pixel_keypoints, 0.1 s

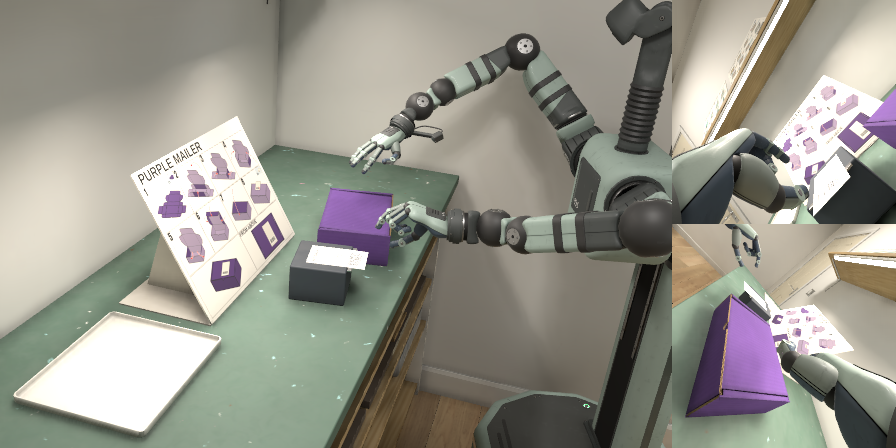R 101 -127 1706, -29 92 26, -67 -1 -74, 27, tips 49 72 62, 20 98 100, 3 124 91, -13 113 90. L 100 19 1339, -79 52 34, 60 76 25, 20, tips 13 -17 105, 13 -63 105, 5 -36 63, -9 -34 56. Base. Camera 699, 7 -91 -41

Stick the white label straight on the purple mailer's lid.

R555352500545422498535421501t501500501i500503498m500499500r500501500 L602487510551535506544521509t501485496i501514497m500500498r500500498 B500500500
